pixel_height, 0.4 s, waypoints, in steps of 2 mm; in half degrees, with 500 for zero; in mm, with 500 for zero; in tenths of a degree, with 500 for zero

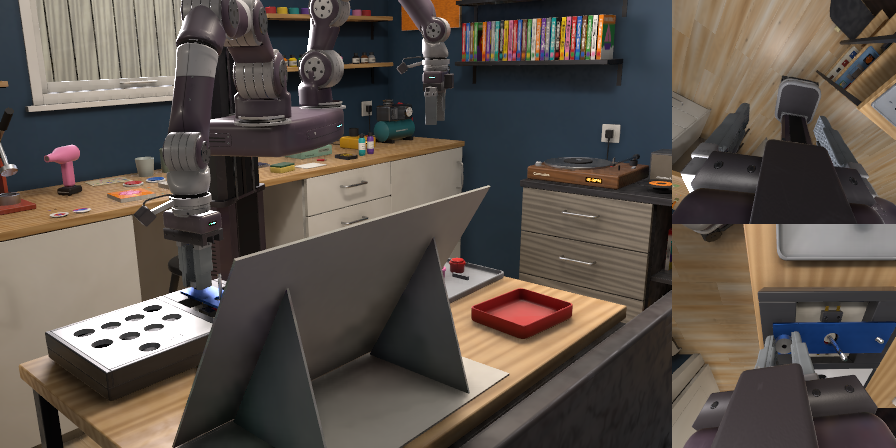R -253 375 1079, 0 100 -1, 83 0 -56, 23. L 259 176 1754, 0 100 0, -34 0 -94, 94. Base. Camera 1263, -1 25 97, 100 3 0

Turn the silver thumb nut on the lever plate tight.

R196279444500512500478 L434117544 B500500500
